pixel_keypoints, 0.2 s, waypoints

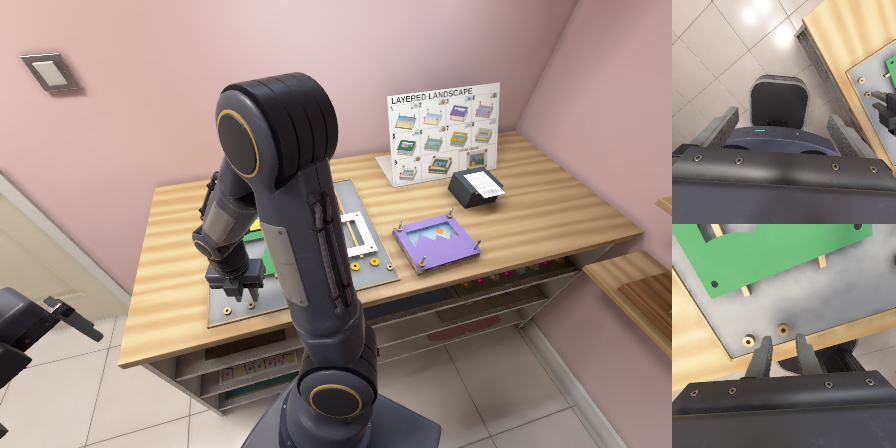R -211 170 696, 0 67 74, 100 -2 1, 28. L -361 190 367, 0 67 74, 43 -67 61, 110. Base. Head -64 48. Camera 691, 0 -67 -74

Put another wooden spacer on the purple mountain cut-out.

R399568515402610513422609514 L130671500 E501500
